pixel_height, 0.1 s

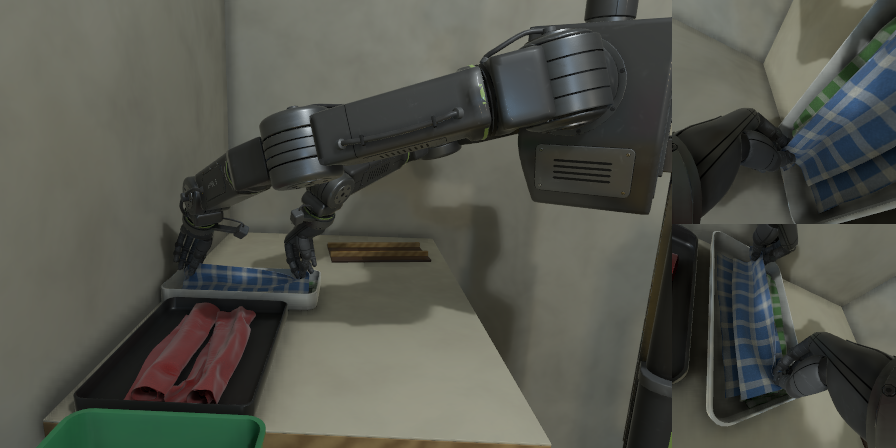R -58 323 917, 14 99 -6, -67 14 73, 0, tips 15 40 102, 19 47 105, 3 43 103, -11 42 102, -23 44 92. L -278 323 922, -34 94 -4, 12 0 -99, 0, tips 13 -35 105, 20 -42 106, 2 -42 106, -10 -38 103, -23 -40 92. Base. Camera 373, 1 24 97, 100 -2 0

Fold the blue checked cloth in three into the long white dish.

R302274046t500511494i498490496m500500500r500500500l500500500 L191270047t503478490i496513494m502508496r500500500l500500500 B500500500
